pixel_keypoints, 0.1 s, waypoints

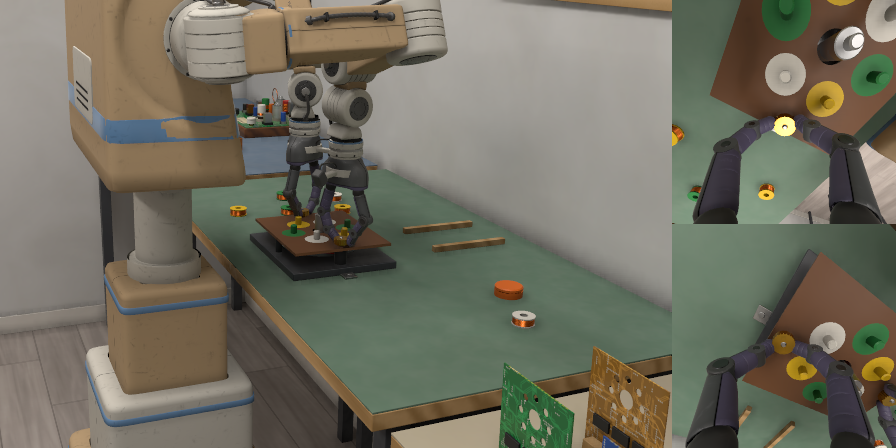R 12 23 1561, -3 95 31, -79 -21 58, 15, tips 0 -17 144, 0 15 145. L -62 -30 1718, -2 96 29, -56 23 -80, 19, tips 0 19 146, 0 -17 146. Base. Camera 543, 3 -96 -30

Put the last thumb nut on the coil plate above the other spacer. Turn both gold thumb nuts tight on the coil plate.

R507420498506521497503515496t500527486i500461475 L468386501464478505470474497t500468482i500541474 B500500500
